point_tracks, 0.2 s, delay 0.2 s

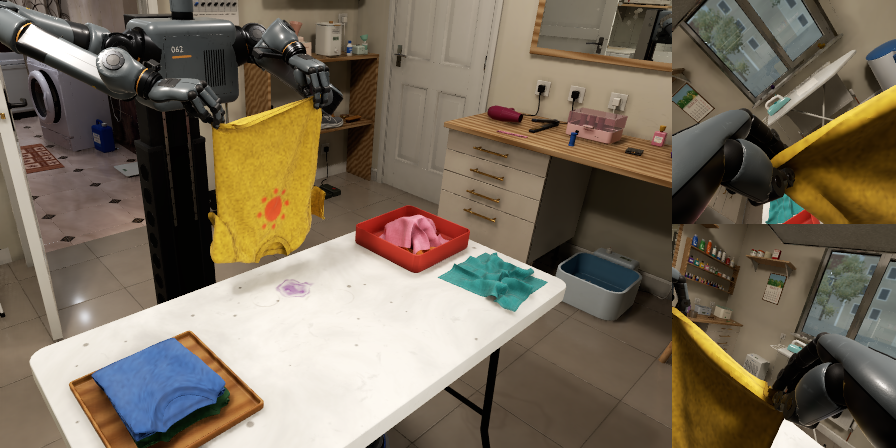R -266 -225 1109, 53 69 49, 80 -23 -55, 0, tips 18 44 121, 24 58 124, 6 52 123, -14 43 56. L -53 -307 1292, 20 96 19, -65 -1 76, 0, tips 18 -44 121, 25 -59 125, 6 -54 123, -14 -43 56. Base. Camera 735, 4 -90 -43
0: (175.8, 74.4, 1.050)
1: (210.5, 121.6, 1.115)
2: (216.6, 118.4, 1.104)
3: (0.018, 0.044, 0.121)
4: (0.024, 0.058, 0.124)
5: (0.006, 0.052, 0.123)
6: (-0.014, 0.043, 0.056)
10: (304.1, 54.3, 1.270)
11: (311.6, 103.2, 1.300)
12: (316.5, 101.9, 1.285)
13: (0.018, -0.044, 0.121)
14: (0.025, -0.059, 0.125)
15: (0.006, -0.054, 0.123)
16: (-0.014, -0.043, 0.056)
base: (0.000, 0.000, 0.000)

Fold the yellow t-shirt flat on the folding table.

0: (177.4, 77.9, 1.051)
1: (211.2, 125.4, 1.115)
2: (217.4, 122.4, 1.104)
3: (0.019, 0.055, 0.116)
4: (0.023, 0.048, 0.120)
5: (0.006, 0.047, 0.120)
6: (-0.013, 0.043, 0.056)
10: (305.7, 57.6, 1.269)
11: (312.3, 106.5, 1.302)
12: (317.3, 105.4, 1.287)
13: (0.019, -0.056, 0.116)
14: (0.024, -0.048, 0.121)
15: (0.006, -0.049, 0.120)
16: (-0.013, -0.043, 0.056)
